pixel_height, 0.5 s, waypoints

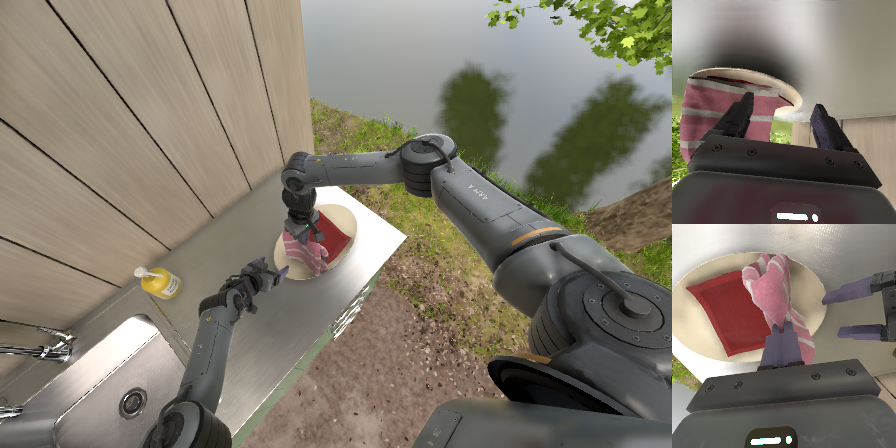R -106 765 386, -7 99 -8, -69 -11 -72, 4. L -209 845 326, 26 71 66, -93 0 36, 81. Base. Camera 916, 0 87 50, 100 0 0

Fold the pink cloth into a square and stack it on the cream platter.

R313230094497500505502 L273265071 B500500500
